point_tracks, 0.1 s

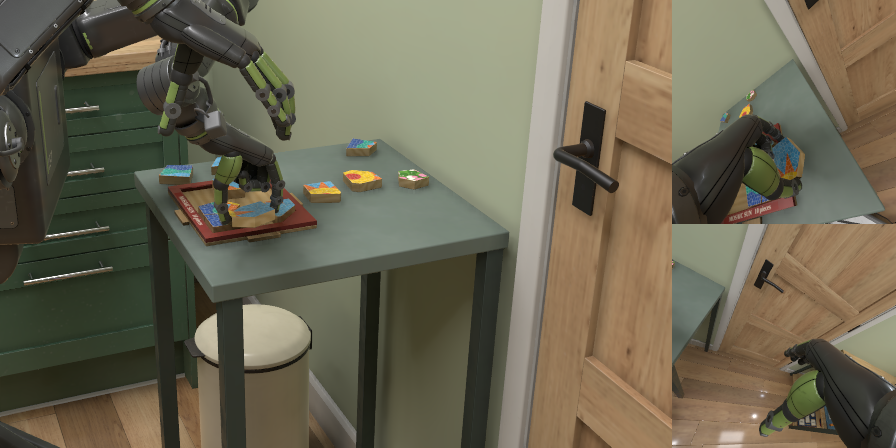R -115 -103 1034, -2 91 42, 99 -3 11, 96, tips 15 -12 123, 21 106 124, 4 106 125, -13 107 122, -28 104 102. L -123 -20 1426, -1 91 42, -86 21 -47, 40, tips 15 -10 125, 15 -86 126, 7 -44 68, -10 -41 61, -21 -40 55. Base. Camera 635, 2 -91 -41
0: (220.0, 6.2, 0.984)
1: (166.4, 123.8, 1.028)
2: (279.8, 121.6, 1.041)
3: (0.015, -0.012, 0.123)
4: (0.021, 0.106, 0.124)
5: (0.004, 0.106, 0.125)
6: (-0.013, 0.107, 0.122)
7: (-0.028, 0.104, 0.102)
10: (246.3, 129.0, 1.375)
11: (229.0, 213.3, 1.411)
12: (267.2, 204.7, 1.440)
13: (0.015, -0.010, 0.125)
14: (0.015, -0.086, 0.126)
15: (0.007, -0.044, 0.068)
16: (-0.010, -0.041, 0.061)
17: (-0.021, -0.040, 0.055)
base: (0.000, 0.000, 0.000)

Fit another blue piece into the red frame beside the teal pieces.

0: (219.9, 5.9, 0.984)
1: (166.3, 123.5, 1.028)
2: (279.7, 121.4, 1.040)
10: (246.6, 125.0, 1.389)
11: (232.8, 205.5, 1.435)
12: (264.7, 203.1, 1.444)
13: (0.015, -0.014, 0.125)
14: (0.015, -0.083, 0.126)
